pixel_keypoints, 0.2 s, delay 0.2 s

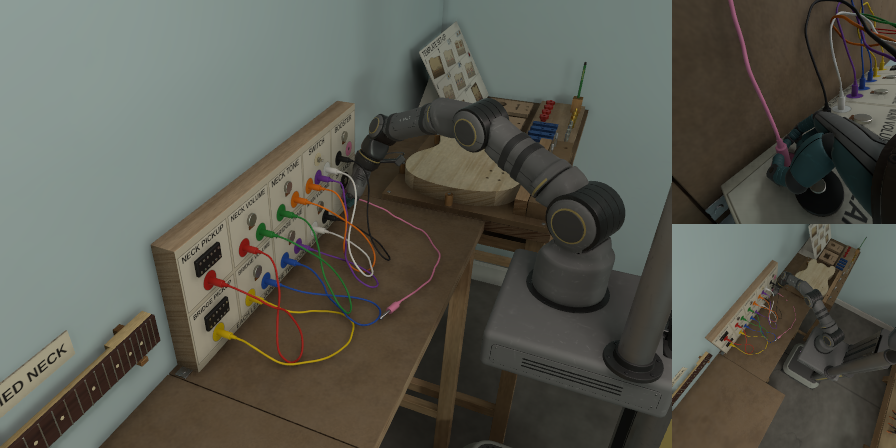R 31 -64 1525, -32 37 87, -35 81 -48, 2, tips 16 27 90, 16 47 92, 5 38 53. Base. Camera 797, -2 -84 -53

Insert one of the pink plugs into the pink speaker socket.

R524429501508456500506463503t502524484i505477481m500500500 B500500500
